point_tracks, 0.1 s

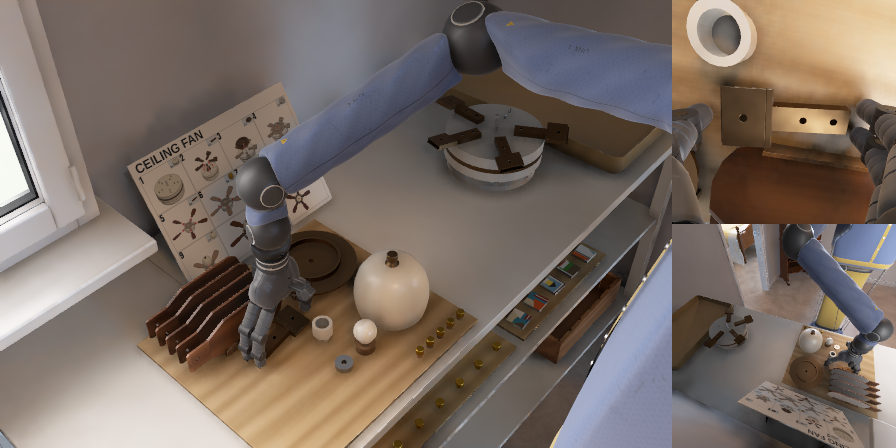R -110 204 1530, 2 75 66, -58 55 -60, 138, tips 0 -81 177, 15 79 178, -15 80 179. Base. Camera 1996, -3 -75 -66
0: (274.3, 284.8, 1.450)
1: (303.2, 302.9, 1.577)
2: (253.0, 353.8, 1.482)
3: (0.000, -0.081, 0.177)
4: (0.015, 0.079, 0.178)
5: (-0.015, 0.080, 0.179)
base: (0.000, 0.000, 0.000)

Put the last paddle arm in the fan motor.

0: (274.3, 284.8, 1.450)
1: (300.0, 306.1, 1.570)
2: (256.6, 350.2, 1.489)
3: (0.000, -0.069, 0.177)
4: (0.015, 0.068, 0.178)
5: (-0.015, 0.069, 0.178)
